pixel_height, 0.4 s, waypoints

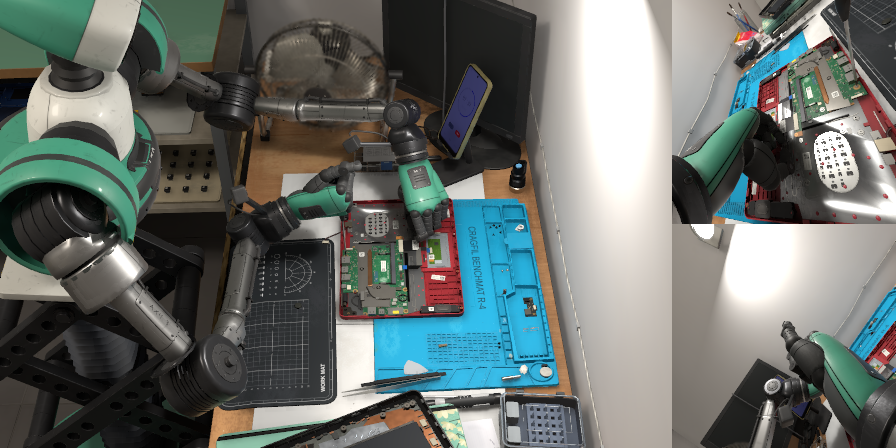R -35 1029 1282, 49 -35 80, 82 -12 -56, 0, tips 54 100 77, 23 46 56, 6 44 53, -13 42 47, -29 40 44. L 74 1237 1296, 1 100 -1, -29 2 96, 1, tips 18 -35 107, 18 -59 107, 6 -43 74, -10 -40 66, -22 -39 60. Base. Camera 1246, -4 68 73, 100 6 0

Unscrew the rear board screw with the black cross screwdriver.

R343151216500471500500t501500500i500501500m500502499r500501502l500500502 L414235003501500501501t500500499i499499501m500500500r500500500l500500500 B500500500
